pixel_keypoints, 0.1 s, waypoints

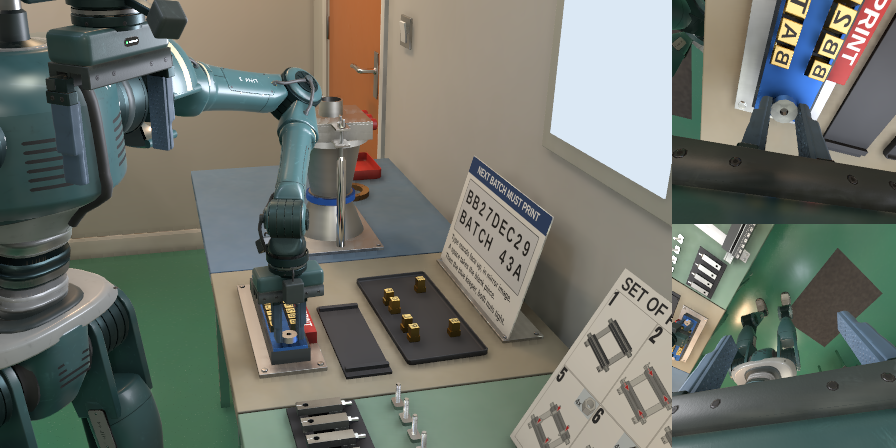R -203 -68 768, 0 93 38, -46 33 -82, 110. L -80 185 1375, 0 92 38, 95 -11 28, 27. Base. Camera 749, 0 -93 -38

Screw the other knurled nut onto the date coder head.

R274203501 L451567501468656505437668496 B501500500
